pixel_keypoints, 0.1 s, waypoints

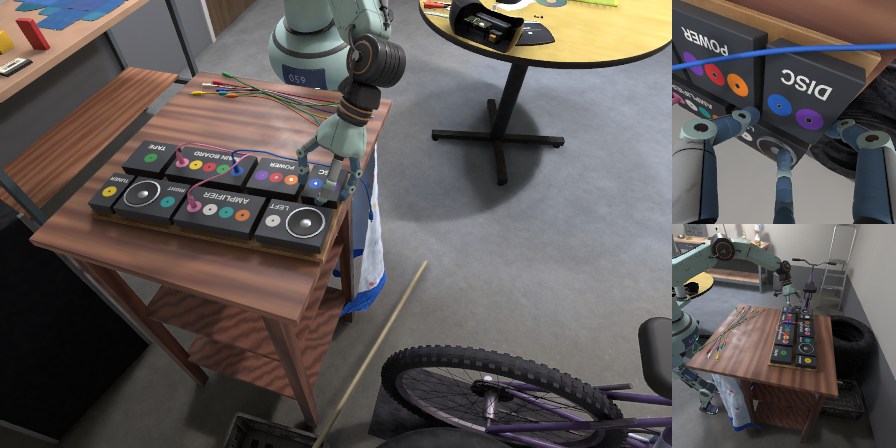R -31 -70 776, -39 77 51, 83 53 -18, 69, tips 0 -38 147, 28 41 144, -33 19 147. Base. Camera 1478, -5 -63 -77

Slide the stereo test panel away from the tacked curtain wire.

R501365502462431498491460503t500500500i483439483m501500500 B500500500
